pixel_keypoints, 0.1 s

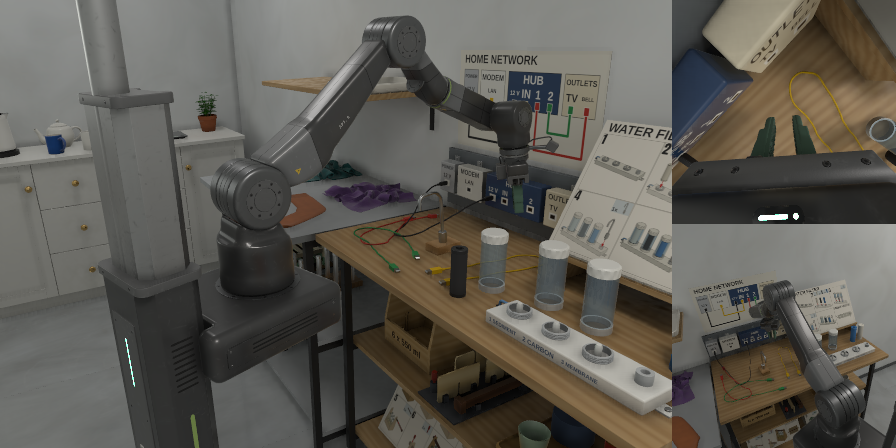R 457 -45 1350, 17 94 30, -19 33 -92, 22. Base. Camera 1344, -3 -94 -33

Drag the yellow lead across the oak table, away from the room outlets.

R682422493684488493686496493 B500500500
